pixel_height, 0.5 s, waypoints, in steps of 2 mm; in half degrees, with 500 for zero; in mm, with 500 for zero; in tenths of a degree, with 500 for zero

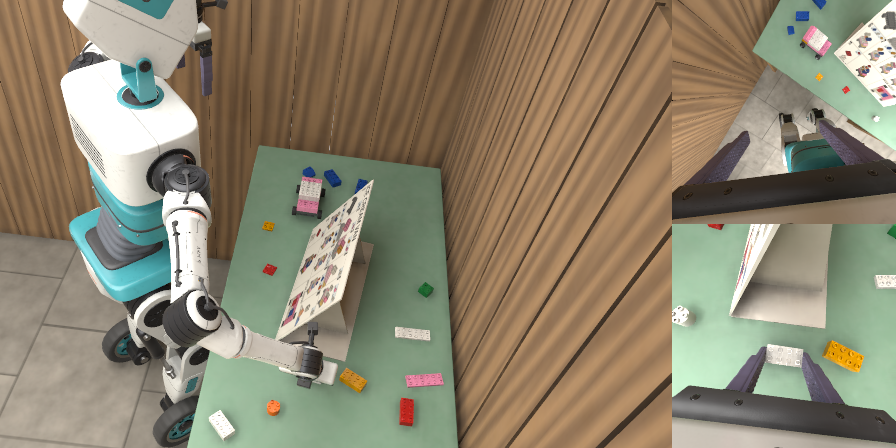R 91 1423 786, 9 91 40, 97 1 -24, 63. L -267 986 1387, 0 100 0, 61 0 -79, 128. Base. Camera 2182, 8 74 67, 99 -11 0

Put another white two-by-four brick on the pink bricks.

R317330479499497500490 L192076598 B500500500
